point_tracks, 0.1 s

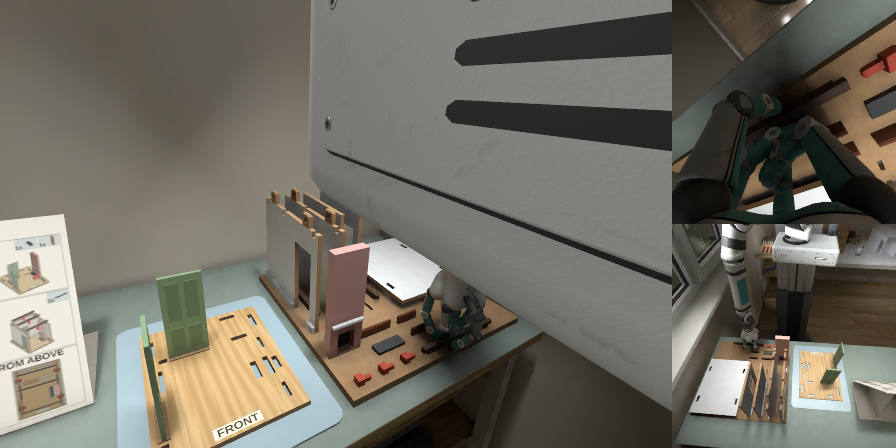R 224 223 663, -5 93 36, -53 -33 78, 23, tips 0 -18 146, -20 7 92, 12 16 147, -12 16 146, 14 4 119. Base. Camera 469, 5 -93 -36
0: (458.8, 282.9, 0.620)
1: (456.4, 341.8, 0.646)
2: (439.2, 328.9, 0.680)
3: (0.000, -0.018, 0.146)
4: (-0.020, 0.007, 0.092)
5: (0.012, 0.016, 0.147)
6: (-0.012, 0.016, 0.146)
7: (0.014, 0.004, 0.119)
base: (0.000, 0.000, 0.000)

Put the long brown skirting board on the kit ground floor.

0: (460.1, 276.5, 0.615)
1: (457.4, 335.9, 0.642)
2: (440.5, 323.5, 0.674)
3: (0.000, -0.016, 0.145)
4: (-0.020, 0.007, 0.094)
6: (-0.012, 0.016, 0.147)
7: (0.016, 0.005, 0.115)
